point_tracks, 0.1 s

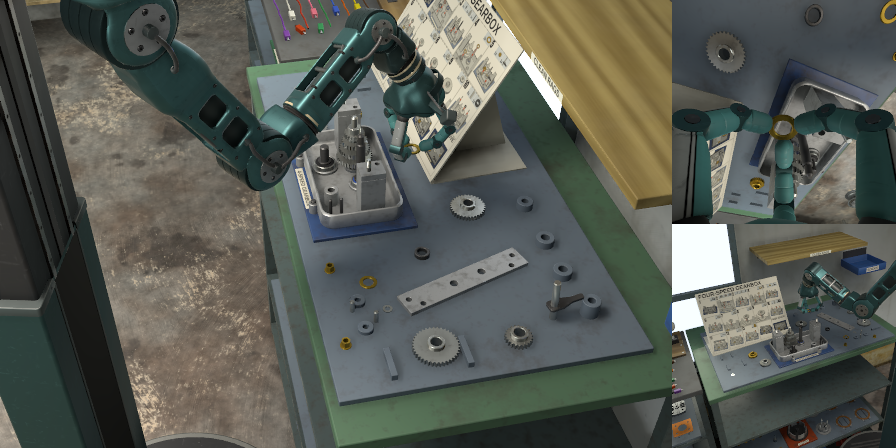R 127 -124 1538, 1 75 66, -100 4 -3, 23, tips 0 -21 136, 17 10 136, -16 9 136. Base. Camera 1941, -1 -75 -66
0: (413.1, 89.7, 1.459)
1: (422.5, 149.3, 1.539)
2: (397.2, 150.2, 1.538)
3: (0.000, -0.021, 0.136)
4: (0.017, 0.010, 0.136)
5: (-0.016, 0.009, 0.136)
base: (0.000, 0.000, 0.000)

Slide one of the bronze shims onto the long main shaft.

0: (391.0, 81.0, 1.479)
1: (396.5, 139.8, 1.560)
2: (380.3, 141.2, 1.557)
3: (0.000, -0.018, 0.135)
4: (0.011, 0.005, 0.131)
5: (-0.010, 0.004, 0.132)
